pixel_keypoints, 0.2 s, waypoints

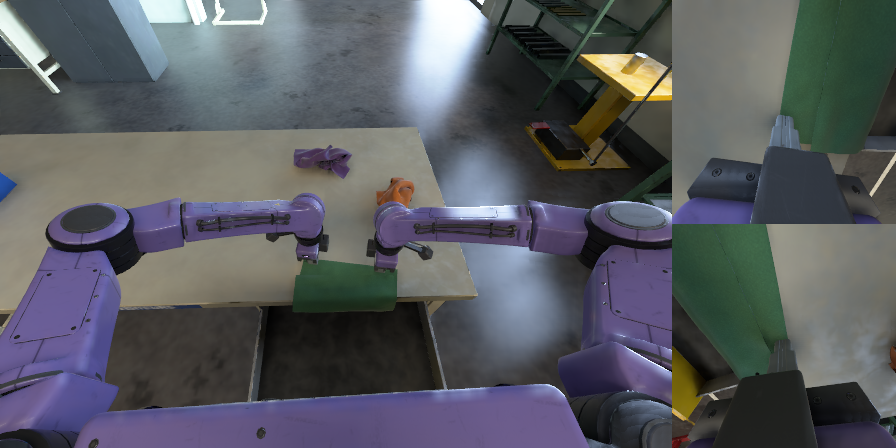R 122 119 705, 0 58 81, 14 -81 57, 0. L -65 99 720, 0 58 81, -14 81 -57, 0. Base. Head -3 54. Camera 1476, 0 -58 -81

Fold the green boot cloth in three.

R549541486543580484542566491 L470532480473572479475557486 B500500500
